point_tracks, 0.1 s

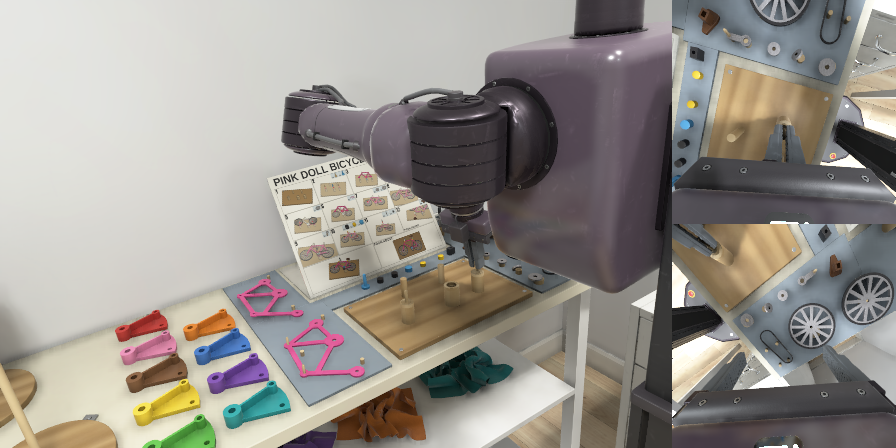R 454 -37 1093, 13 92 36, 3 -37 93, 110. L 295 78 1033, 28 84 47, 62 21 -75, 5. Base. Camera 1376, -13 -92 -37
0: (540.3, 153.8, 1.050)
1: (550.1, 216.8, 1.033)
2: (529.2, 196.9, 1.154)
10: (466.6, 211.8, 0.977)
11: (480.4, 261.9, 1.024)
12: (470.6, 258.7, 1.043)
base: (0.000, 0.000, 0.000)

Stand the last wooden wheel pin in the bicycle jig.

0: (540.5, 153.8, 1.050)
1: (550.3, 216.8, 1.034)
2: (529.4, 197.0, 1.154)
10: (472.3, 209.4, 0.986)
11: (480.5, 262.0, 1.029)
12: (472.5, 259.4, 1.044)
